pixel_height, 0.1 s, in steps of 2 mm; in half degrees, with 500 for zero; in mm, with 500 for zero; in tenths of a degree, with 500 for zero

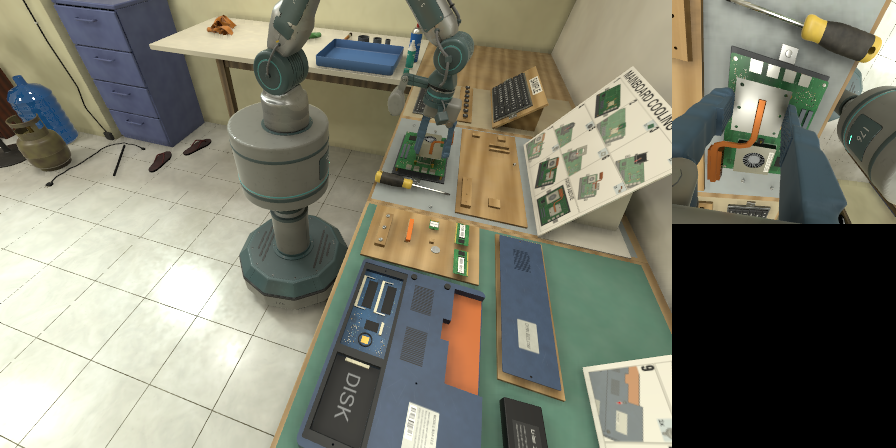R 246 476 764, -8 100 4, -94 -9 32, 59. Base. Camera 1360, 1 72 70, 100 -2 0

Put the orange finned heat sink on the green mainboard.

R416148438501500500494 B500500500
